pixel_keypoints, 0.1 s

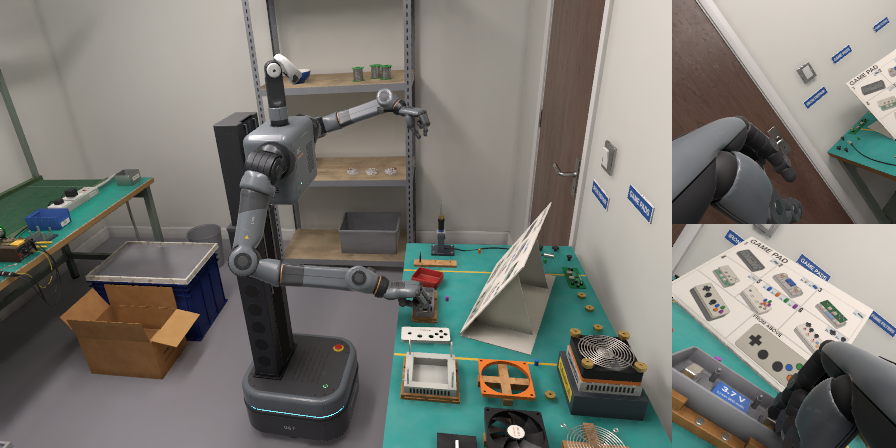R 262 252 1442, 58 75 31, 79 -44 -43, 0, tips 23 44 80, 24 47 124, 6 44 75, -13 40 67. L 353 -370 1973, 38 92 11, -74 23 63, 7, tips 16 -29 124, 25 -63 125, 6 -44 75, -13 -40 67. Base. Camera 910, -8 -90 -44

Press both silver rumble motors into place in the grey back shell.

R566579498584624498590620498t501500500i500498499m500500500r500499501 L574323500581367502588361498t500500500i500501500m500500500r500500500 B500500500
